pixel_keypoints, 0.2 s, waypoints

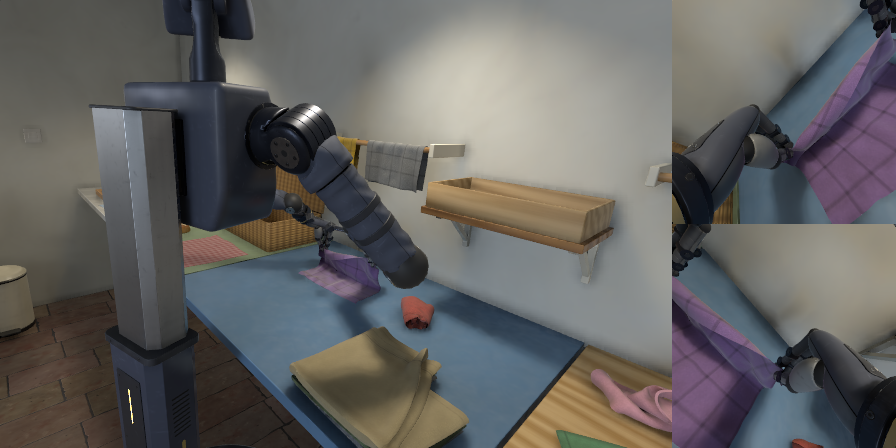R 126 126 1226, 16 87 46, 49 -47 73, 0, tips 16 39 125, 23 51 126, 4 49 125, -12 47 121, -28 49 109. L -41 87 1386, 7 92 39, -87 24 -42, 0, tips 13 -38 125, 20 -49 125, 4 -49 126, -12 -47 122, -28 -49 109. Base. Camera 556, 5 -96 -27

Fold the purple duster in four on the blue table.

R527513488530562489534557489t502523491i496486494m501495498l500500500 L483492494482538491487536492t504477491i500513495m501506497r500499500l500500500 B500500500
